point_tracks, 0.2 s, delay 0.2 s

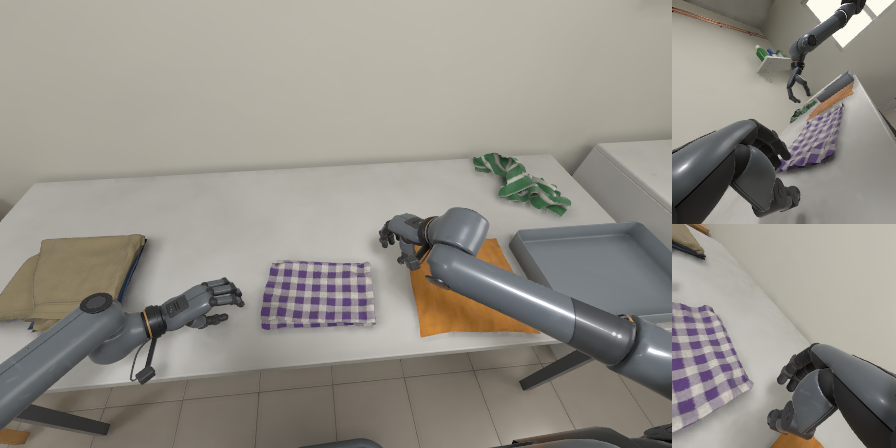R 140 62 696, -4 60 80, -47 -71 52, 36, tips 17 21 124, 26 73 125, 6 73 125, -15 74 121. L -245 197 676, 46 29 84, -66 74 11, 36, tips 16 -20 123, 26 -73 124, 6 -73 125, -15 -73 121. Base. Head -7 49. Camera 1488, 0 -66 -75
0: (405.4, 218.2, 0.601)
1: (400.8, 258.3, 0.682)
2: (387.2, 240.4, 0.711)
3: (0.017, 0.021, 0.124)
4: (0.026, 0.073, 0.125)
5: (0.006, 0.073, 0.125)
6: (-0.015, 0.074, 0.121)
10: (182.1, 305.5, 0.576)
11: (221.4, 316.6, 0.679)
12: (236.5, 299.3, 0.673)
13: (0.016, -0.020, 0.123)
14: (0.026, -0.073, 0.124)
15: (0.006, -0.073, 0.125)
16: (-0.015, -0.073, 0.121)
base: (0.000, 0.000, 0.000)
head: (-0.119, 0.849)

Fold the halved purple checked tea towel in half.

0: (398.2, 217.8, 0.609)
1: (394.6, 258.7, 0.688)
2: (382.9, 239.9, 0.720)
3: (0.017, 0.020, 0.124)
4: (0.026, 0.074, 0.125)
10: (192.4, 285.7, 0.556)
11: (224.1, 303.4, 0.660)
12: (240.7, 283.2, 0.664)
13: (0.017, -0.020, 0.123)
15: (0.006, -0.074, 0.125)
16: (-0.015, -0.074, 0.121)
